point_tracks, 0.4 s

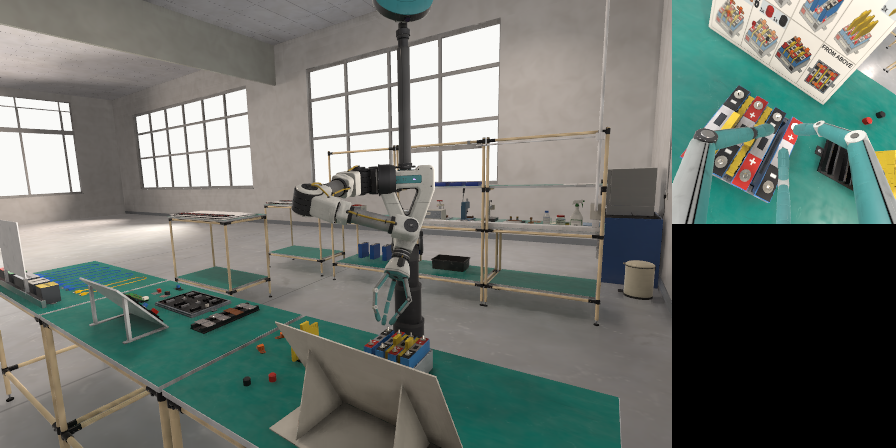R 151 298 1133, -30 87 -39, -82 -3 57, 31, tips 0 -22 199, 18 10 199, -20 11 200. Base. Camera 622, -4 -99 -14
0: (392.9, 282.9, 1.180)
1: (391.1, 320.6, 1.119)
2: (376.4, 317.7, 1.148)
3: (0.000, -0.022, 0.199)
4: (0.018, 0.010, 0.199)
5: (-0.020, 0.011, 0.200)
base: (0.000, 0.000, 0.000)

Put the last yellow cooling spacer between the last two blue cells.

0: (352.7, 274.2, 1.241)
1: (348.6, 308.4, 1.171)
2: (335.4, 306.4, 1.201)
4: (0.018, 0.011, 0.199)
